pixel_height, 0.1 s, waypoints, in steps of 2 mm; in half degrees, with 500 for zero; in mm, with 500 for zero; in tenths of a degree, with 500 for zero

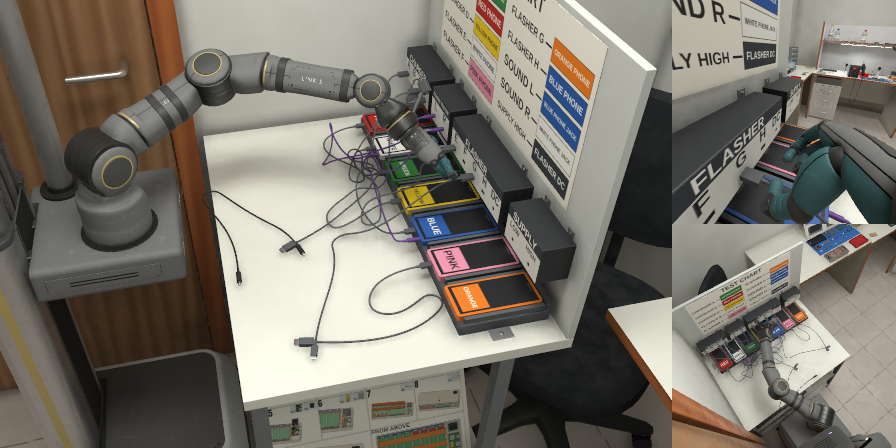R 212 810 1104, 64 76 12, 22 -2 -98, 13, tips 14 22 91, 14 58 92, 5 36 62. Base. Camera 1760, -1 65 76, 100 1 0

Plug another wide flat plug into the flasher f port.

R451170475500500500501t500500500i500500500m500500500 B500469500
